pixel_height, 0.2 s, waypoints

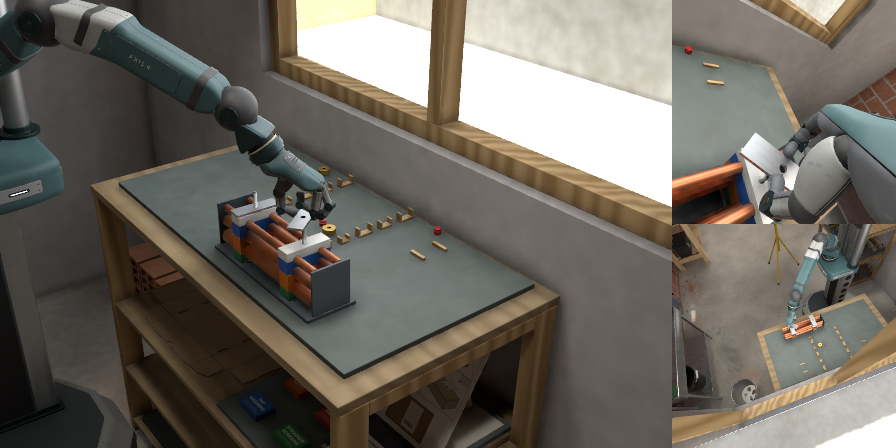R -62 683 1286, -1 100 5, 96 3 -28, 15, tips 18 26 107, 17 66 108, 6 45 63. Base. Camera 853, 0 47 88, 100 1 0

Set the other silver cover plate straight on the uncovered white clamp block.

R303221166504506500485t500508497i502491496m500500501
